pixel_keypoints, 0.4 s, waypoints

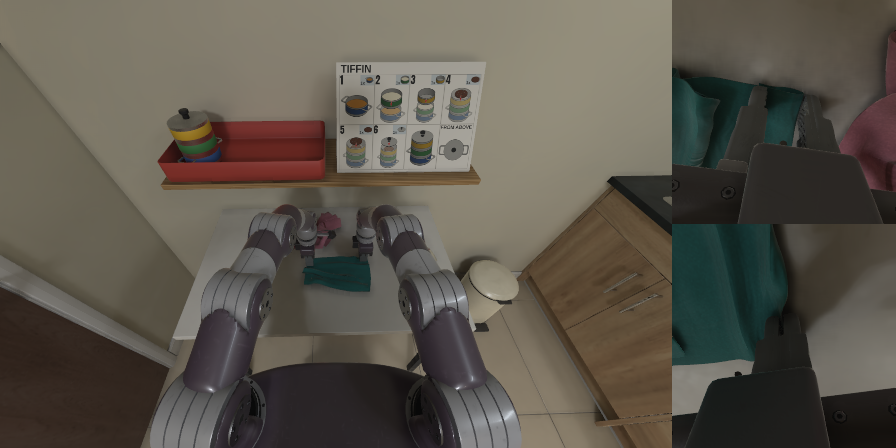R 106 131 983, 1 68 73, 0 -73 68, 2. L -101 137 978, -1 67 74, 0 -74 67, 28. Base. Head 0 48. Camera 833, 0 -67 -74

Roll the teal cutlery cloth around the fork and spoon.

R528520502526551506526548497 L471525497474549491473558504 B500500500
